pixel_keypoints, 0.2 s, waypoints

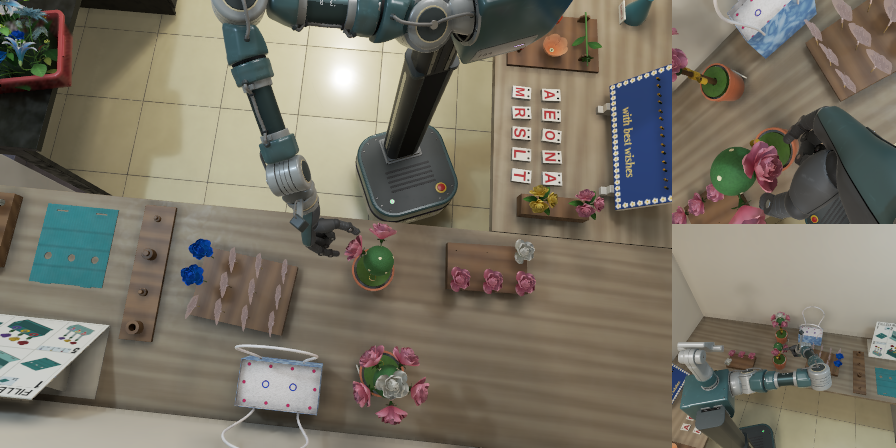R 18 41 985, 84 30 46, -54 63 57, 44, tips 15 7 124, 15 87 126, 6 43 75, -10 40 66, -22 39 59. Base. Camera 1238, 0 -22 -97

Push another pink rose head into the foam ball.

R466510505522517502505545505t500500500i500500500m500501500r500500500l500500500 B500500500
